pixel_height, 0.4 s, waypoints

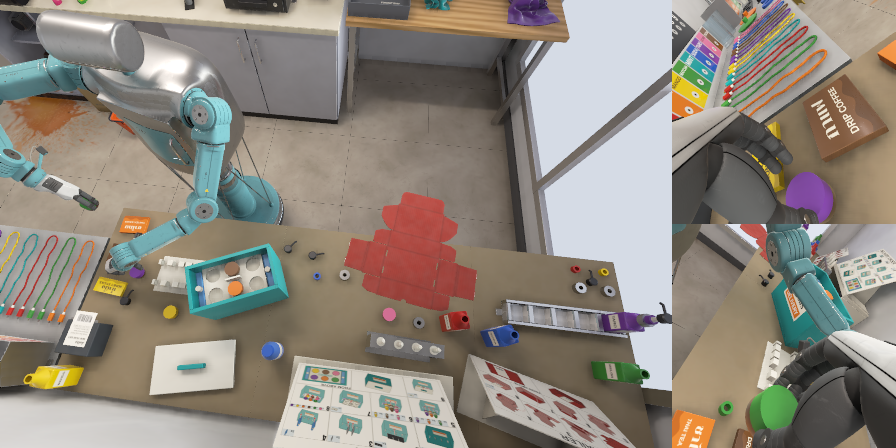R -858 943 472, 0 100 0, 91 0 -41, 40, tips 15 18 124, 21 73 125, 4 74 125. L -790 1147 286, 0 100 0, 99 0 12, 50, tips 16 -14 125, 21 -79 126, 4 -80 125. Base. Camera 1205, -1 93 38, 100 1 0

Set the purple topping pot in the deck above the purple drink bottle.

R087201263500500500486t500504500i500498500m500499500 L135270029500500501507t500504500i500496500m500497500 B500500500
